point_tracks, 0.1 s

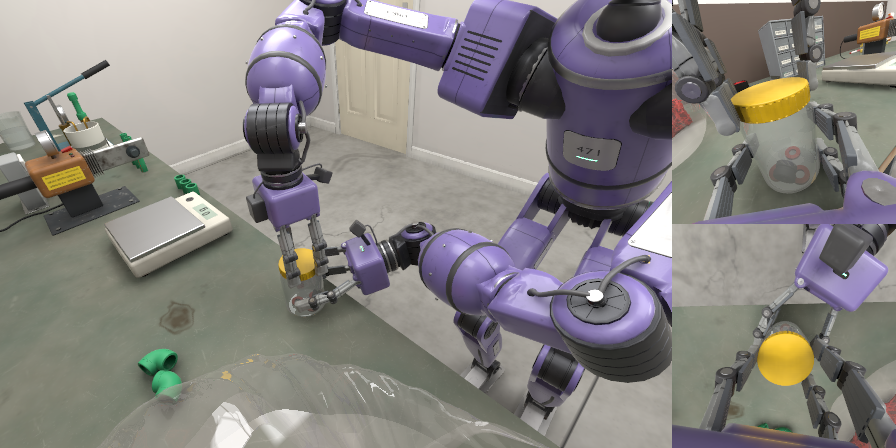R -71 64 647, 7 81 58, 49 48 -73, 69. L -67 125 688, -94 35 -1, -21 -55 81, 76. Camera 538, -7 -81 -58
0: (286.5, 202.8, 0.578)
1: (286.9, 245.1, 0.680)
2: (307.0, 271.9, 0.615)
10: (358.5, 265.4, 0.689)
11: (297.9, 270.7, 0.727)
12: (304.4, 304.9, 0.649)

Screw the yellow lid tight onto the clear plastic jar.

0: (286.7, 204.0, 0.580)
1: (296.6, 246.1, 0.680)
2: (296.2, 272.8, 0.619)
10: (358.3, 265.7, 0.689)
11: (298.0, 272.3, 0.722)
12: (303.8, 302.8, 0.653)
